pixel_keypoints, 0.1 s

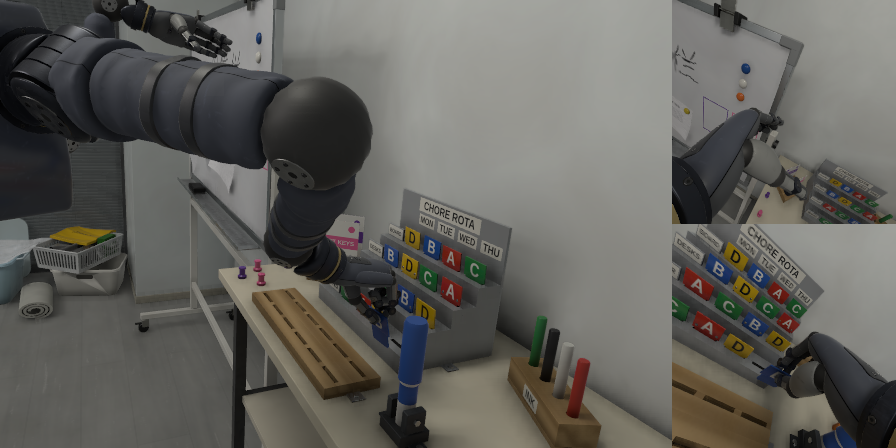R 68 151 850, 26 88 40, 87 -39 30, 0, tips 15 40 124, 24 52 126, 6 54 125, -10 40 61, -21 39 56. L -280 -405 1157, 80 60 -11, -39 36 -85, 96, tips 15 12 123, 21 -106 124, 4 -106 125, -13 -107 122, -28 -104 102. Base. Camera 468, 7 -96 -26

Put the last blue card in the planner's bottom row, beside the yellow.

R537535527549629526558621526t501512496i499494498m499496498r500500498l500500499 L336188500 B500500500
